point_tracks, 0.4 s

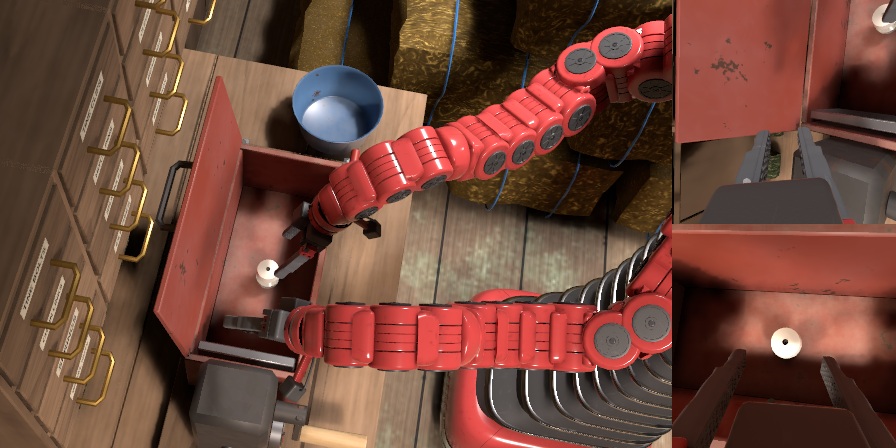R -86 48 1650, -50 43 75, 14 -82 56, 70. L -138 146 1404, -66 2 75, 73 26 64, 25. Camera 1666, 9 -43 -90
0: (319.1, 221.2, 1.560)
1: (280.1, 273.6, 1.625)
2: (289.1, 229.7, 1.675)
10: (292.2, 328.3, 1.314)
11: (252.1, 326.4, 1.418)
12: (227.8, 320.4, 1.390)

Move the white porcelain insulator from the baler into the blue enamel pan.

0: (309.5, 232.6, 1.594)
1: (271.6, 283.4, 1.659)
2: (280.7, 240.2, 1.709)
10: (291.9, 328.5, 1.314)
11: (252.0, 326.5, 1.419)
12: (227.6, 320.6, 1.390)
